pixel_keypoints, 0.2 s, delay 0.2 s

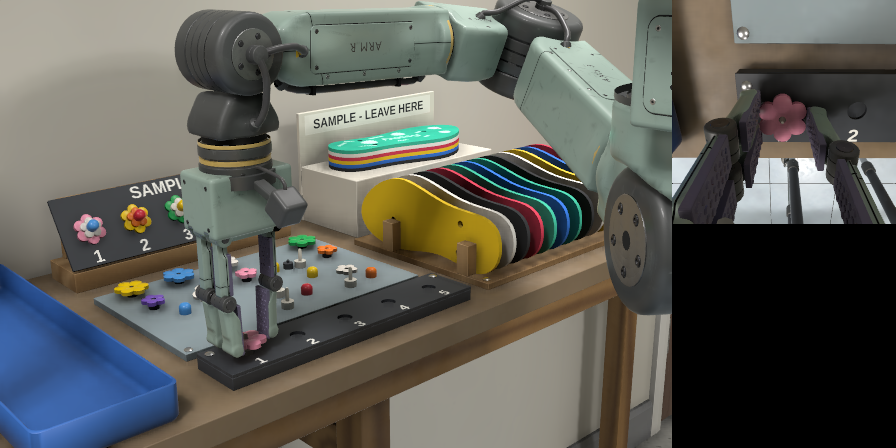R -82 91 807, 3 95 30, 77 -21 61, 33. Base. Camera 357, -3 -96 -29

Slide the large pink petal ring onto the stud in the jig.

R403469502390667506429647499 B500500500
